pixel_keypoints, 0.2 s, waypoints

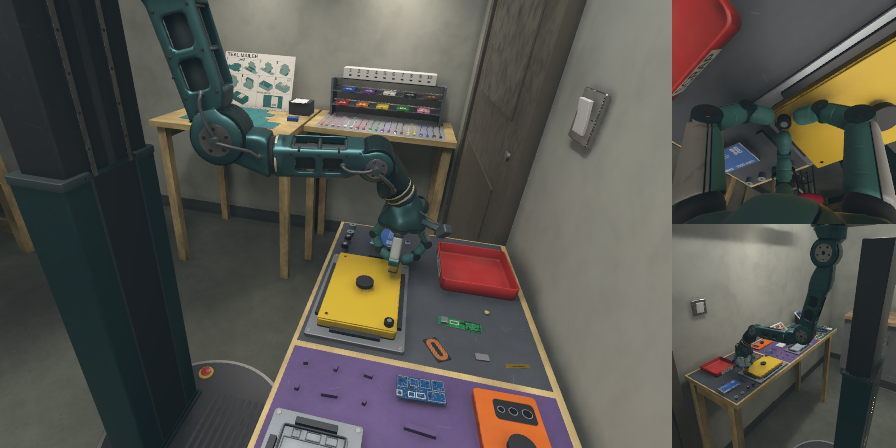R 124 84 771, -6 88 48, -97 6 -23, 25, tips 0 -21 137, 18 10 136, -18 11 137. Base. Camera 1305, 6 -88 -48

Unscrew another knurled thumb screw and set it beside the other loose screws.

R566482500565557498551558503t500508500i494496500m508495500 B500500501
